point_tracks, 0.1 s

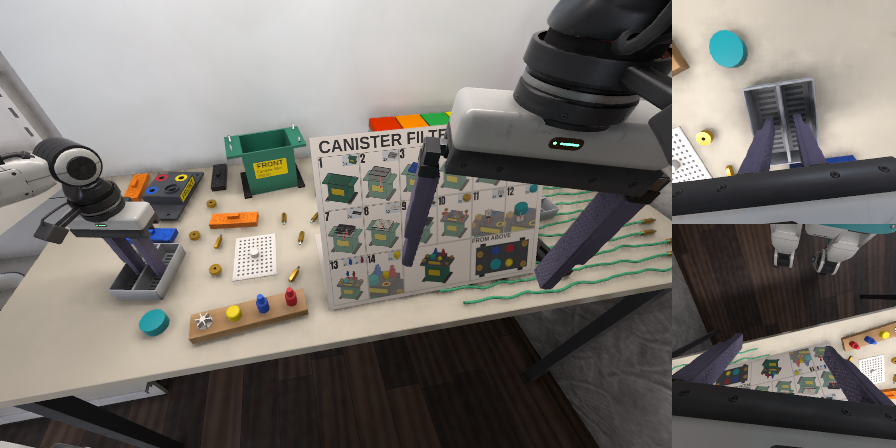R 148 40 303, 0 71 71, -98 -15 14, 128. L -391 92 603, 0 71 71, -100 -1 1, 30. Base. Head 12 45. Camera 516, 0 -71 -71
0: (530.3, 164.5, 0.218)
1: (551.4, 273.2, 0.293)
2: (404.2, 249.9, 0.314)
10: (118.3, 227.1, 0.519)
11: (137.0, 266.7, 0.604)
12: (160.7, 267.1, 0.603)
base: (0.000, 0.000, 0.000)
head: (0.205, 0.786)

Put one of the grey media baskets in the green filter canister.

10: (118.6, 227.4, 0.519)
11: (144.2, 267.0, 0.604)
12: (153.8, 267.2, 0.604)
